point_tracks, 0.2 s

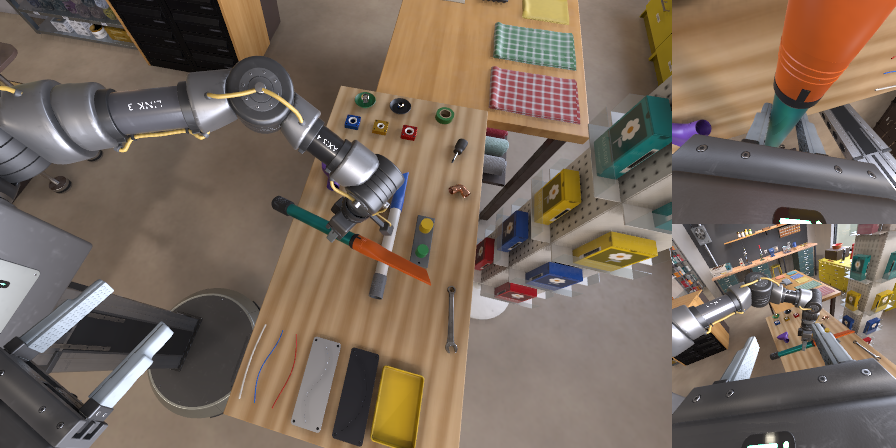R -210 91 305, 49 -66 58, 87 45 -22, 75. L 2 22 796, -33 42 84, -62 58 -53, 34. Camera 1697, -2 -41 -91
0: (-11.2, 442.0, 0.236)
1: (92.5, 290.1, 0.316)
2: (160.5, 338.8, 0.295)
10: (353.1, 210.2, 0.695)
11: (329.1, 237.6, 0.782)
12: (342.0, 225.3, 0.811)

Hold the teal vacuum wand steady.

0: (53.5, 404.9, 0.285)
1: (135.6, 284.8, 0.369)
2: (193.4, 329.6, 0.350)
10: (349.1, 210.3, 0.693)
11: (330.0, 238.1, 0.782)
12: (333.9, 233.2, 0.794)
